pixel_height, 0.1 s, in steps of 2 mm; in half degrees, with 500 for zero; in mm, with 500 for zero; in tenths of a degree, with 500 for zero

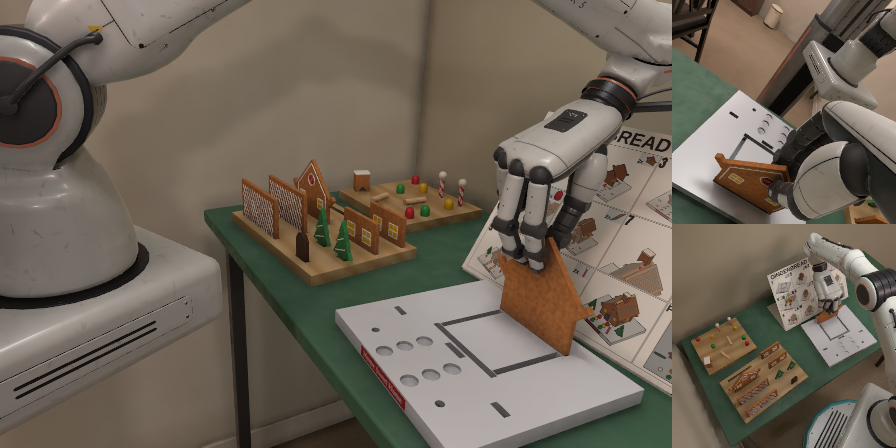R 266 271 595, -4 100 -1, -92 -4 -39, 3, tips 22 54 177, 34 78 178, 9 78 178, -14 60 80, -31 59 72. Base. Camera 1181, 1 37 93, 100 -3 0

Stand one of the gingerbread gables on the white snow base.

R538255453500500500497t502518494i498490496m499491496r500500500l501500500
